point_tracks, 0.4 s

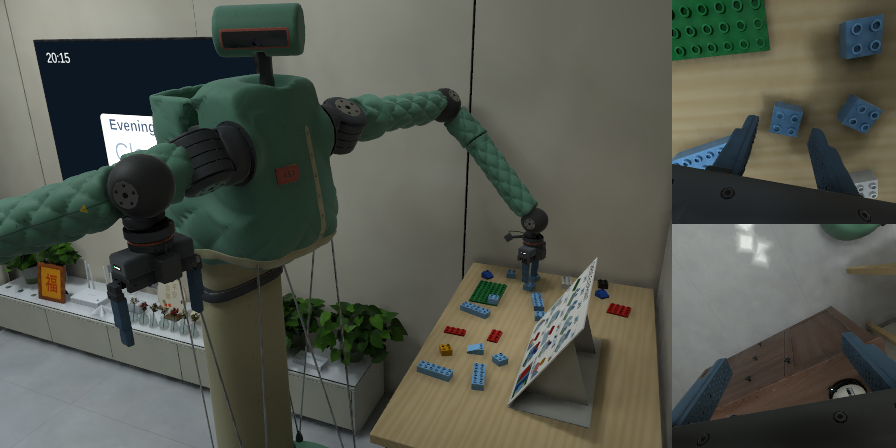R -257 143 868, 4 93 35, 65 -29 70, 110. L 678 183 2035, 4 94 35, 72 -27 64, 50. Base. Camera 970, -4 -93 -35
0: (150.8, 244.5, 0.826)
1: (123.2, 337.2, 0.823)
2: (198.2, 301.8, 0.914)
10: (531.4, 243.6, 1.993)
11: (533.6, 272.0, 2.058)
12: (523.5, 278.6, 2.013)
base: (0.000, 0.000, 0.000)

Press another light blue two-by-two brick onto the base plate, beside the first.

0: (150.0, 244.9, 0.825)
1: (122.5, 337.6, 0.823)
2: (197.7, 302.1, 0.913)
10: (531.4, 244.8, 1.995)
11: (533.6, 273.0, 2.060)
12: (523.5, 279.7, 2.015)
